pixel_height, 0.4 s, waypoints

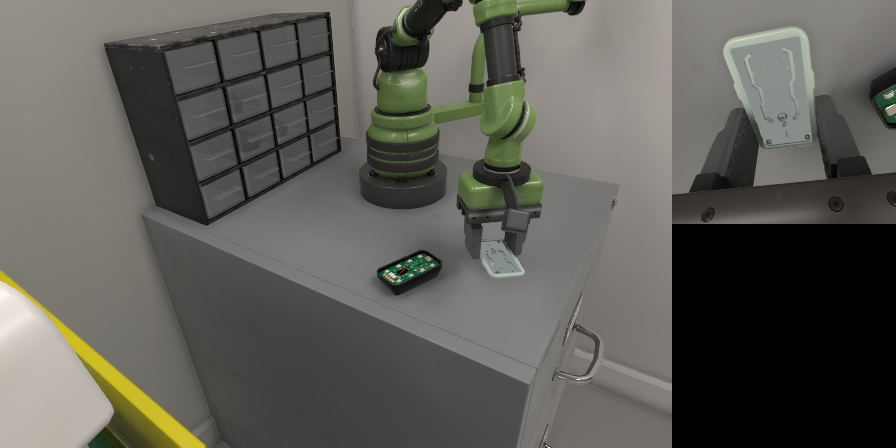R 194 349 515, 0 100 0, -100 0 -4, 46. Camera 404, -4 50 86, 100 8 0

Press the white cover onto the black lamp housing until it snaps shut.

R459240066501416501498
